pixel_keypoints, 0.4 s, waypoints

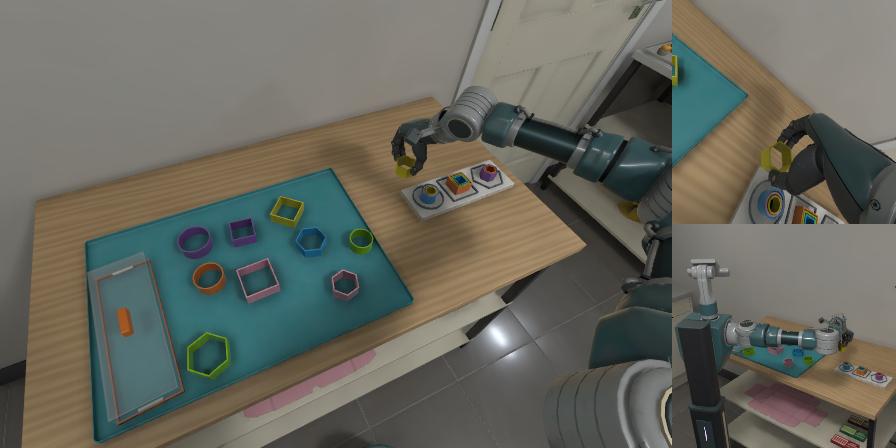R 164 -143 806, -3 59 80, -47 -72 52, 39, tips 16 18 124, 24 73 126, 6 72 126, -10 43 56, -22 42 51. Base. Camera 1493, 3 -60 -80

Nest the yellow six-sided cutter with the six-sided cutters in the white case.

R626334525615407527603389517t500512498i499494499m500494499r500500500l500500500 B500500500
